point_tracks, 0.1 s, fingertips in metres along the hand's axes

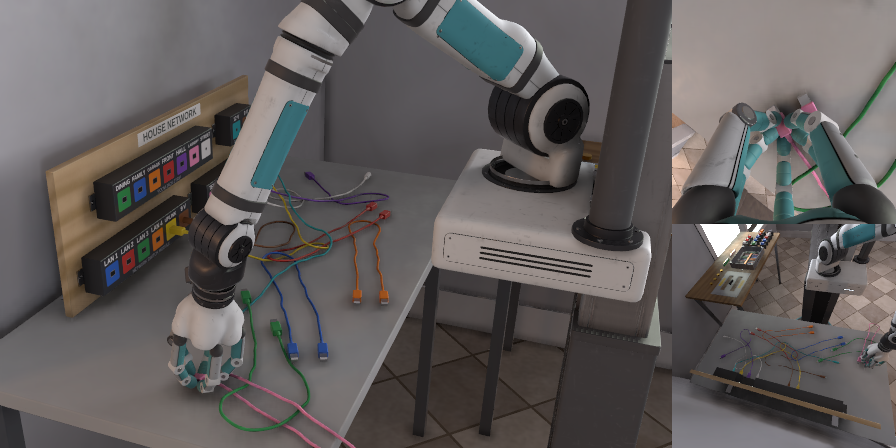R -204 228 1141, -20 84 50, 85 41 -34, 18, tips 0 -19 145, 13 -4 147, 10 13 146, -10 13 145, -13 -4 147. Base. Camera 707, 3 -91 -41
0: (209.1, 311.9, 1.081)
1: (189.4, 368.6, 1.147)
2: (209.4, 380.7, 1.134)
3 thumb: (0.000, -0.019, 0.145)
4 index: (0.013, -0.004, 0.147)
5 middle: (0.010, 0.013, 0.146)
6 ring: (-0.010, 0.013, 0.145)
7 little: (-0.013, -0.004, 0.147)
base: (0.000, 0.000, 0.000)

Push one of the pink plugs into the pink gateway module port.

0: (216.8, 307.0, 1.070)
1: (195.4, 363.1, 1.136)
2: (206.9, 371.1, 1.129)
3 thumb: (0.000, 0.003, 0.131)
4 index: (-0.021, 0.006, 0.117)
5 middle: (-0.010, -0.014, 0.119)
6 ring: (0.008, -0.012, 0.121)
7 little: (0.020, 0.006, 0.117)
